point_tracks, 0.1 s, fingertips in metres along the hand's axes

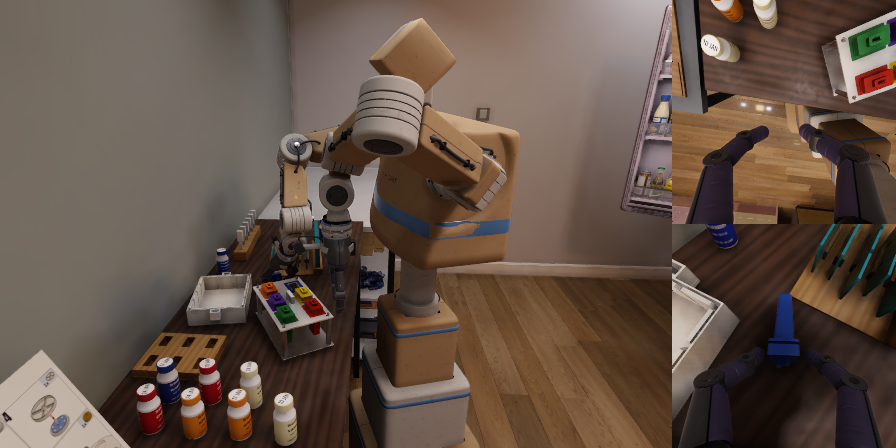R -184 181 1388, -28 62 73, 86 -19 48, 43, tips 0 -30 146, 0 30 147. L 3 158 905, 1 94 35, -11 -35 93, 34, tips 0 26 146, 0 -25 146. Base. Camera 683, -1 -94 -35
0: (284.1, 258.6, 1.300)
1: (267.5, 282.5, 1.373)
2: (285.9, 277.5, 1.403)
3 thumb: (0.000, -0.030, 0.146)
4 index: (0.000, 0.030, 0.147)
10: (335.9, 246.1, 0.862)
11: (335.2, 292.9, 0.930)
12: (338.3, 306.3, 0.879)
13 thumb: (0.000, 0.026, 0.146)
14 index: (0.000, -0.025, 0.146)
base: (0.000, 0.000, 0.000)

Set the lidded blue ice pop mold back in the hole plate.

0: (284.1, 258.5, 1.300)
1: (268.7, 282.1, 1.375)
2: (284.9, 277.7, 1.402)
3 thumb: (0.000, -0.025, 0.146)
4 index: (0.000, 0.024, 0.147)
10: (336.0, 246.0, 0.863)
11: (335.2, 292.8, 0.930)
12: (338.3, 306.3, 0.879)
13 thumb: (0.000, 0.025, 0.146)
